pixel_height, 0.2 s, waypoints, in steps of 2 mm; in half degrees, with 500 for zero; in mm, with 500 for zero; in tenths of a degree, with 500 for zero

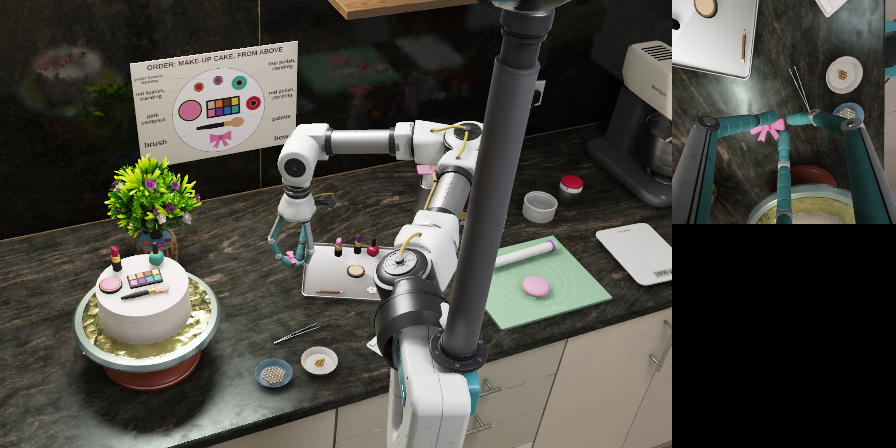R -31 1260 1444, 0 100 0, -35 0 -94, 15, tips 0 -15 199, 9 5 198, -13 8 199. Base. Camera 2395, 3 62 78, 100 -5 0

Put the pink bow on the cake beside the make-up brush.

R250260592500443500486t500502499i500500500m503496499 B500500500
